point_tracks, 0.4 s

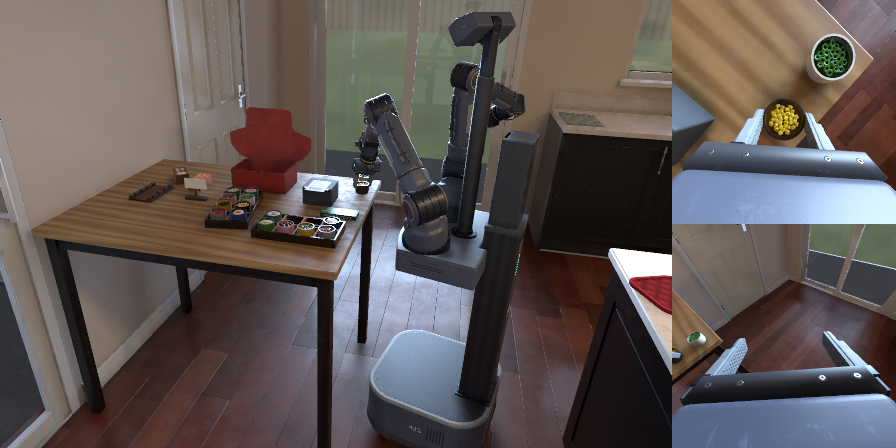R 586 -426 2051, -44 12 89, 87 -20 46, 110. L 111 -169 2041, -14 72 68, 93 -15 35, 57. Base. Camera 758, 2 -90 -43
0: (494.8, 112.7, 1.945)
1: (462.4, 123.6, 2.022)
2: (485.0, 120.4, 2.081)
10: (366.7, 159.6, 1.959)
11: (369.7, 181.6, 2.054)
12: (353.0, 183.8, 2.027)
base: (0.000, 0.000, 0.000)

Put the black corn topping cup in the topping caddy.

0: (494.7, 112.8, 1.945)
1: (462.4, 123.6, 2.022)
2: (485.0, 120.3, 2.081)
10: (366.0, 150.7, 1.929)
11: (368.1, 173.5, 2.023)
12: (352.6, 175.4, 1.998)
